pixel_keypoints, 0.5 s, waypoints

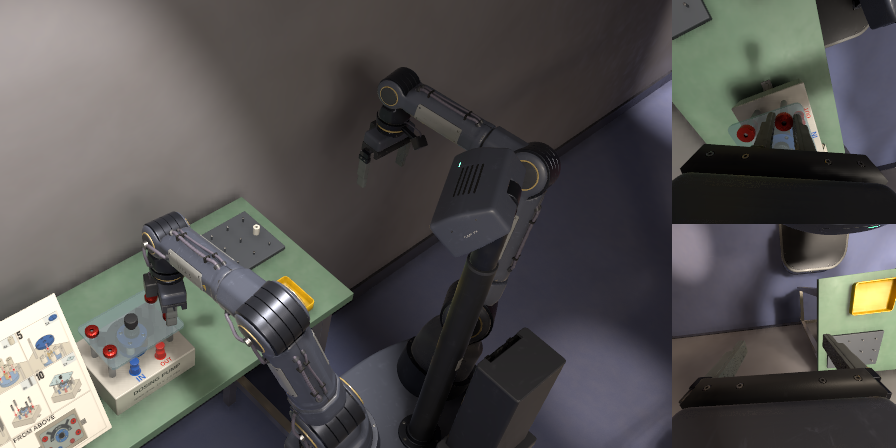R 100 -118 1869, -12 70 70, -73 42 -54, 110. L -326 175 1662, -12 70 71, 32 70 -64, 24. Base. Camera 1479, 12 -70 -71

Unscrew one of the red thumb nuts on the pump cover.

R553356500 L333571500338632509329631492 B500500500
